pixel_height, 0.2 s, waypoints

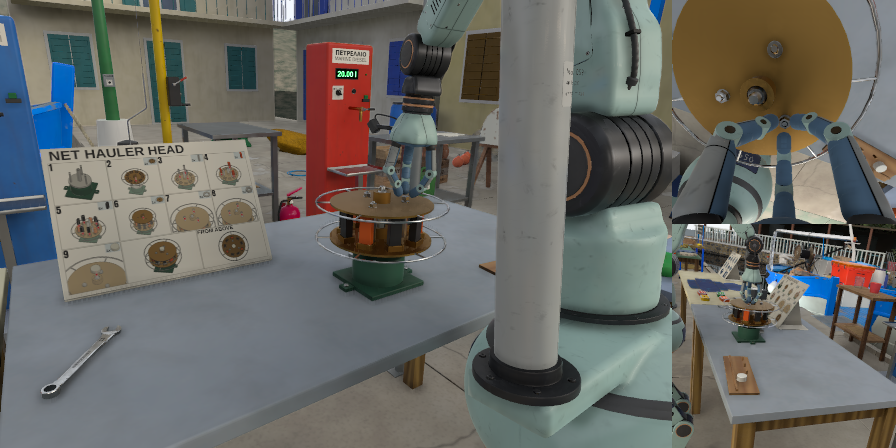R 146 201 847, -7 100 -1, 89 6 45, 16, tips 0 -16 147, 14 8 147, -13 8 146. Base. Camera 403, 1 31 95, 100 -2 0

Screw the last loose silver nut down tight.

R405188202504449501501t500499499i500500500m500500500
